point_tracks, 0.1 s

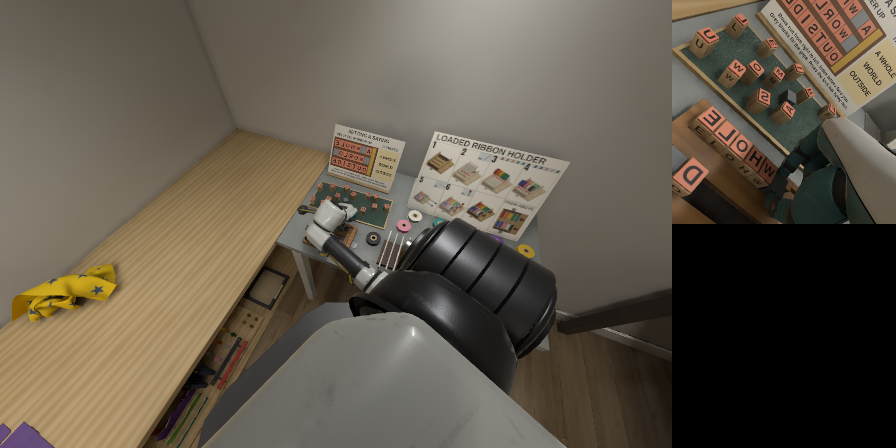R 26 5 847, 13 59 79, 31 -78 54, 6, tips 15 31 124, 16 61 125, 7 45 63, -10 43 56, -22 41 51. Base. Head -44 55. Camera 737, 0 -57 -82
0: (338.1, 203.2, 0.752)
1: (340.8, 227.0, 0.840)
2: (342.8, 221.5, 0.854)
3: (0.015, 0.031, 0.124)
4: (0.016, 0.061, 0.125)
5: (0.007, 0.045, 0.063)
6: (-0.010, 0.043, 0.056)
7: (-0.022, 0.041, 0.051)
base: (0.000, 0.000, 0.000)
head: (-0.775, 0.966)

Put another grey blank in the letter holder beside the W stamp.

0: (337.5, 203.1, 0.752)
1: (340.4, 226.3, 0.842)
2: (342.0, 222.1, 0.853)
3: (0.018, 0.048, 0.118)
4: (0.018, 0.044, 0.119)
5: (0.006, 0.044, 0.063)
6: (-0.010, 0.042, 0.056)
7: (-0.021, 0.041, 0.051)
head: (-0.772, 0.965)
